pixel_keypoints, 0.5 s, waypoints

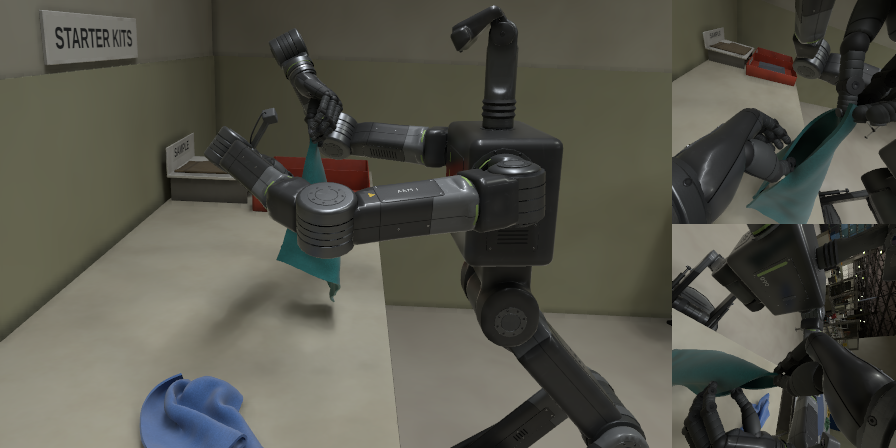R -38 -177 1276, -19 96 -19, 94 13 -31, 0, tips 16 39 125, 22 50 126, 4 46 124, -12 47 122, -28 49 109. L -79 -72 1325, 74 56 38, 26 29 -92, 21, tips 15 -29 124, 21 -65 126, 4 -65 126, -12 -66 121, -27 -68 109. Base. Camera 602, 4 -96 -29

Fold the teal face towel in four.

R492294500476372500485373500t500513496i498490497m500498499r500501500l500501500 L420400500465454498461446502t500499500i500499500m500500500r500500500l500500500 B500500500
